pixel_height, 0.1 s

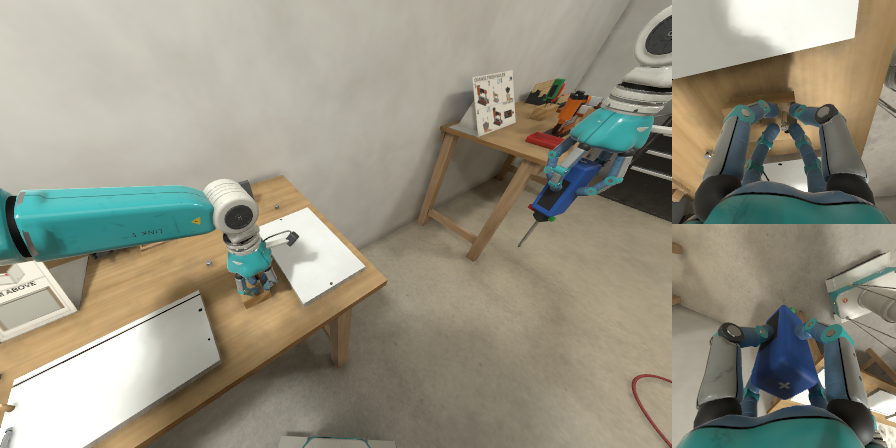R 432 224 361, 0 100 1, -95 0 -30, 34, tips 0 -23 121, 23 0 121, 0 25 122, -24 0 122. L -169 429 281, -1 100 0, 93 1 -37, 20, tips 0 17 124, 17 0 123, 0 -16 123, -17 0 124. Base. Head 2 42. Camera 480, 0 67 74, 100 0 0

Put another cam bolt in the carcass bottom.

R567182258500500500485t500538471i453500449m501451452r548500454 L259284042500500500501t500500500i500500500m500500500r500500500 B500500500
